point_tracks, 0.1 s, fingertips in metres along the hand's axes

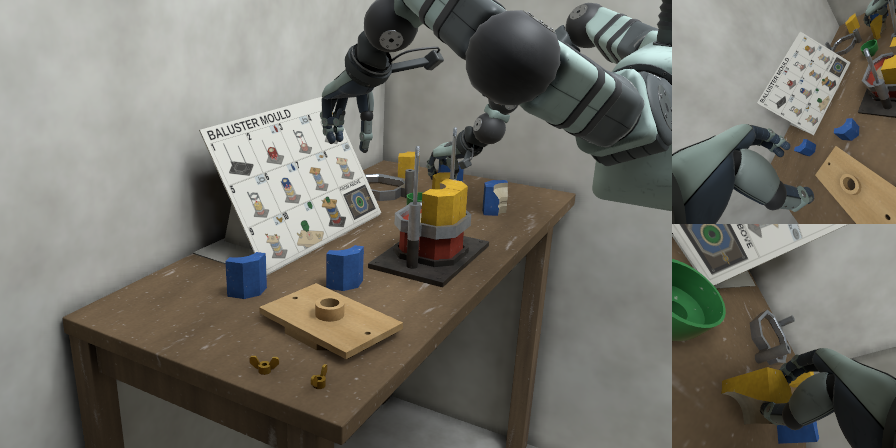R 257 -111 1769, 0 77 64, -76 -42 50, 30, tips 13 18 104, 19 60 105, 6 61 105, -8 34 53. L 20 -125 1085, -1 93 37, 61 29 -73, 53, tips 13 -7 105, 20 -72 106, 5 -72 105, -8 -34 55. Base. Camera 598, 0 -93 -36
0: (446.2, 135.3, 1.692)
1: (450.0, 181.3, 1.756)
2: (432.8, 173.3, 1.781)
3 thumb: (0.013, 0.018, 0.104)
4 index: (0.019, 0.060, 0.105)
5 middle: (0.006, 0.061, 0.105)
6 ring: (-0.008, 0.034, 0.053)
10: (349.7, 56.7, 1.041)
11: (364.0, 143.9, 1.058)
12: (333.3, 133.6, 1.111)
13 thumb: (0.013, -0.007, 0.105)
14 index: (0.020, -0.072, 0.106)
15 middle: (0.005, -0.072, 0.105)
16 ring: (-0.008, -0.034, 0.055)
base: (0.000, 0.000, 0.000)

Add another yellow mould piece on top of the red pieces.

0: (446.2, 130.6, 1.688)
1: (447.3, 175.7, 1.756)
2: (435.2, 170.0, 1.774)
3 thumb: (0.016, 0.051, 0.091)
4 index: (0.018, 0.043, 0.100)
5 middle: (0.005, 0.043, 0.098)
6 ring: (-0.008, 0.034, 0.051)
10: (349.6, 56.8, 1.041)
11: (363.9, 144.0, 1.058)
12: (333.2, 133.7, 1.111)
14 index: (0.020, -0.073, 0.106)
15 middle: (0.005, -0.073, 0.105)
